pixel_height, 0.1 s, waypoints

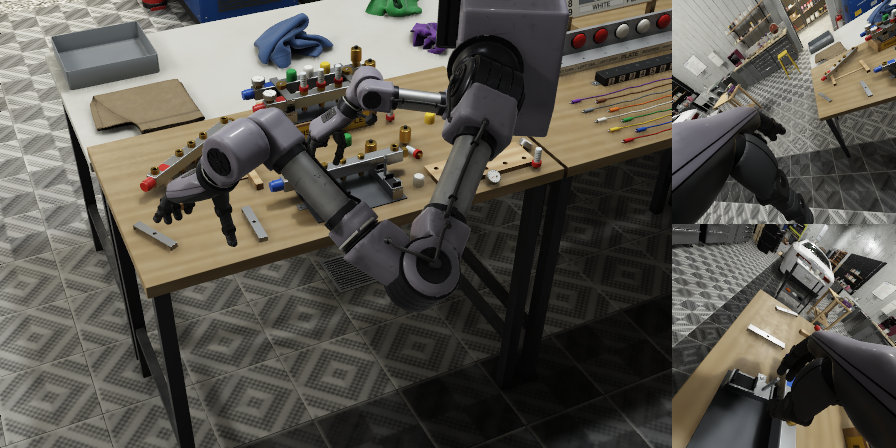R -32 1208 1809, -2 100 0, -98 -2 -22, 34, tips 15 22 125, 23 71 125, 5 71 125, -11 40 66, -27 38 59. L -216 877 1131, 0 100 0, 75 0 -66, 96, tips 15 12 123, 26 -105 124, 5 -106 125, -16 -106 122, -40 -102 103. Base. Camera 1335, 0 61 79, 100 1 0

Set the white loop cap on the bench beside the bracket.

R326160128500500500501t500498500i500502500m500502500r500500500l500500500 Lt500500500 B499500499
